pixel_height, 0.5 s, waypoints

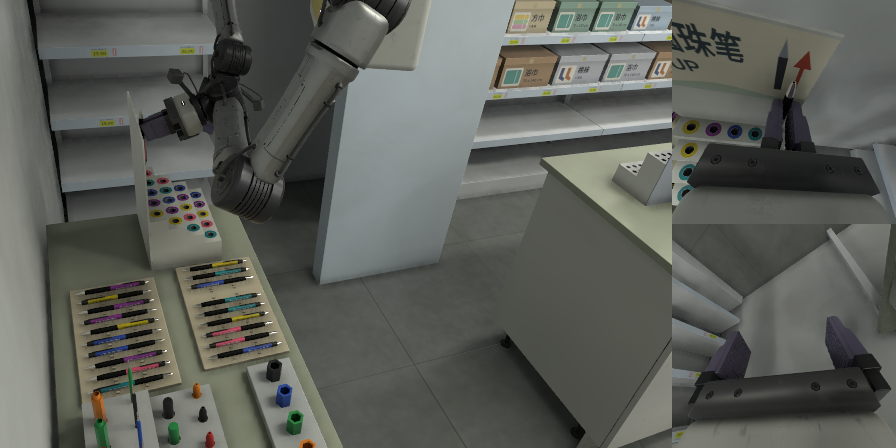R -230 728 1388, -31 95 0, -1 0 -100, 94. L -315 637 1134, -87 34 -35, -37 -1 93, 8. Base. Camera 871, 7 59 80, 99 -12 0

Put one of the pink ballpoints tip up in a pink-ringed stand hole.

R209117144499500499500 L148138211500500500492 B500500500
